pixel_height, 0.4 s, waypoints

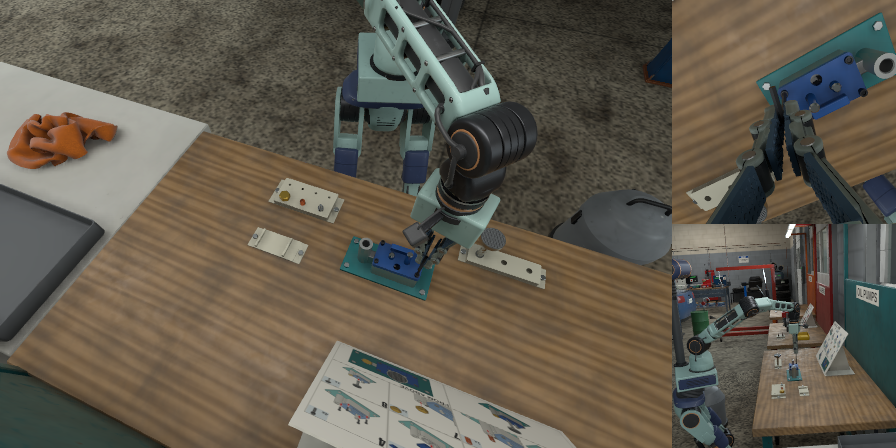R 166 533 257, 0 100 -1, -82 1 58, 4. Base. Camera 681, 1 85 52, 100 -1 0

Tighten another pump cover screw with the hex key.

R426256146501598499496 B500500500
